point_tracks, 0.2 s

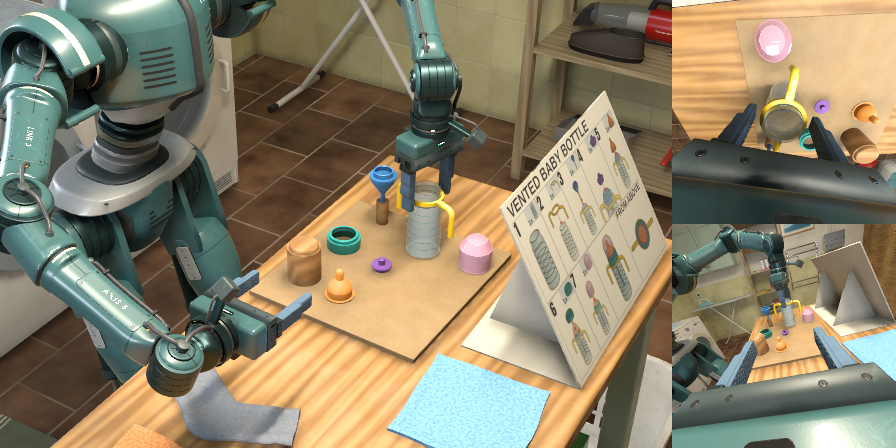R -81 92 1490, 57 -40 72, 82 32 -47, 80. L 149 -49 1785, -1 83 56, -76 36 -55, 74. Base. Camera 1951, 0 -83 -55
0: (220.0, 331.1, 1.404)
1: (247.9, 277.7, 1.514)
2: (305.7, 303.1, 1.466)
10: (429.6, 129.3, 1.719)
11: (404.9, 203.3, 1.760)
12: (445.5, 183.7, 1.811)
base: (0.000, 0.000, 0.000)

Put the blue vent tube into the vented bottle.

0: (219.6, 330.6, 1.404)
1: (247.5, 277.2, 1.514)
2: (305.4, 302.5, 1.466)
10: (429.5, 128.7, 1.719)
11: (404.8, 202.7, 1.759)
12: (445.4, 183.2, 1.811)
